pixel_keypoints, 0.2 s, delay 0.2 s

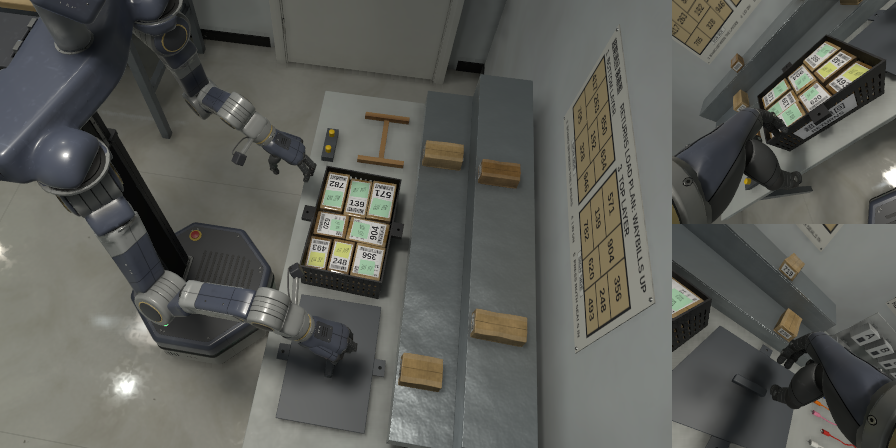R -10 261 1147, 0 48 88, 99 15 -8, 34, tips 15 22 125, 24 72 126, 7 71 125, -10 40 66, -21 39 59. L -116 -132 1367, 2 45 89, -98 -17 10, 65, tips 15 -6 124, 24 -87 125, 6 -87 125, -10 -40 66, -21 -39 59. Base. Camera 1312, 0 -47 -88

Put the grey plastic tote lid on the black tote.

R494657527483679525505684525t500500500i500499500m500499500r500500500l500500500 L450383500438419500473427500t500500500i500501500m500500500r500500500l500500499 B500500500
